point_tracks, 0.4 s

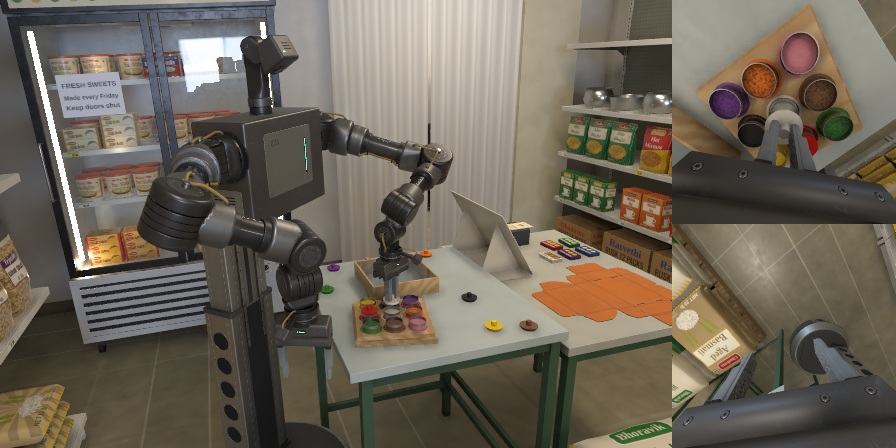R -60 305 1030, 5 95 32, -99 1 14, 80. L 168 216 1499, 5 95 32, -70 26 -66, 15. Camera 786, -5 -95 -31
0: (301.7, 318.8, 0.992)
1: (330.0, 370.8, 1.023)
2: (282.6, 369.2, 1.037)
10: (389.7, 257.7, 1.461)
11: (386.8, 296.5, 1.487)
12: (394.1, 292.3, 1.511)

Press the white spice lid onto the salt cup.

0: (301.9, 318.3, 0.993)
1: (330.2, 370.3, 1.024)
2: (282.8, 368.7, 1.038)
10: (389.7, 260.2, 1.464)
11: (388.5, 298.0, 1.495)
12: (392.6, 295.6, 1.508)
